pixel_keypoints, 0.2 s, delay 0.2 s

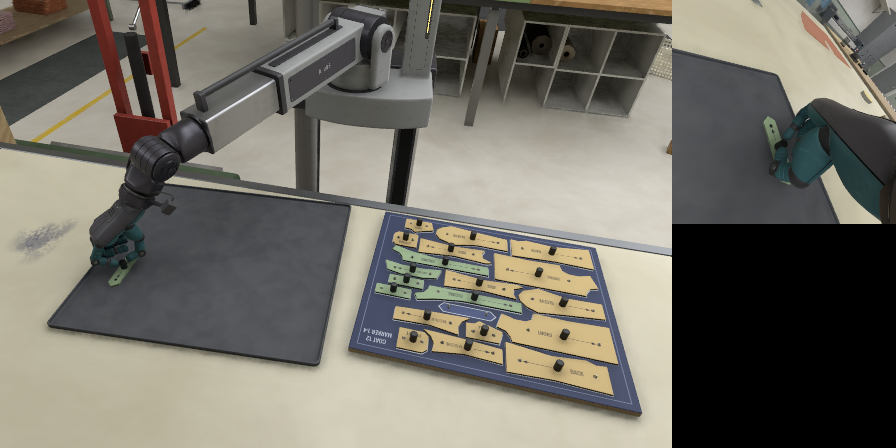R -426 80 949, -3 78 62, -82 34 -47, 2, tips 18 33 104, 18 62 105, 7 36 86, -8 31 78, -18 32 71. Base. Camera 685, 4 -78 -62

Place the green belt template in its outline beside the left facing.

R273490504292559502284563505t500501499i501496499m500500500r500500500l500500500 B500500500
